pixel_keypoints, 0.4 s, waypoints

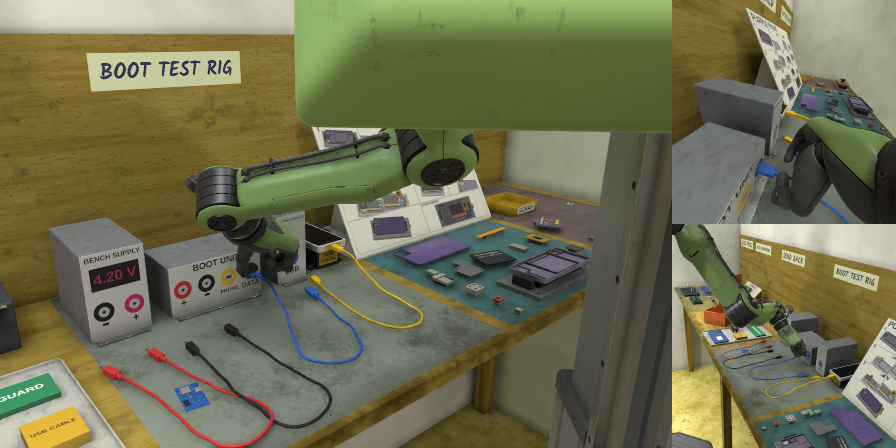R -123 79 929, -24 75 62, 79 -23 57, 7, tips 18 31 106, 18 63 108, 6 43 74, -10 40 66. Base. Camera 426, 0 -95 -32

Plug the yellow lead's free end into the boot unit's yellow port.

R437480492418566492434558495t500500500i500500500m500501499r500499499
